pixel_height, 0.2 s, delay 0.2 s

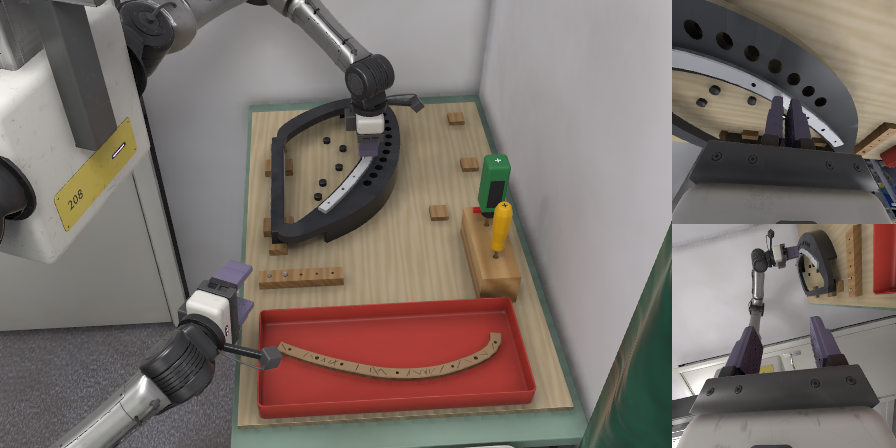R -162 841 742, 37 14 92, -5 99 -13, 60. L 49 975 1245, -1 100 0, 5 0 -100, 8. Base. Camera 1084, -1 69 72, 100 2 0

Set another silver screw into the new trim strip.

R238287243 L375135108500500500492 B500500500
